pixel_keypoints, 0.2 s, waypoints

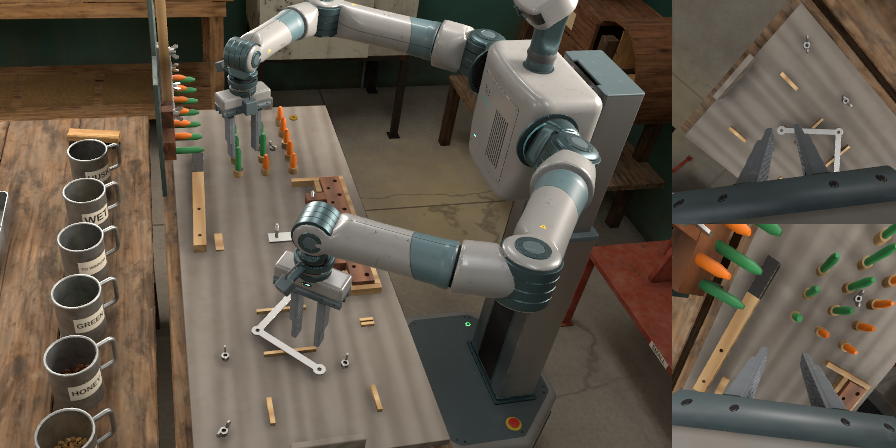R -234 -192 1840, -7 76 64, 83 -31 46, 56. L -52 203 1348, -8 76 65, -90 -33 27, 34. Base. Camera 1204, 8 -76 -64

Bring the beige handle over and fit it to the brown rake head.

R384347489371413492400405487 L479622473462680476488700472 B500500500
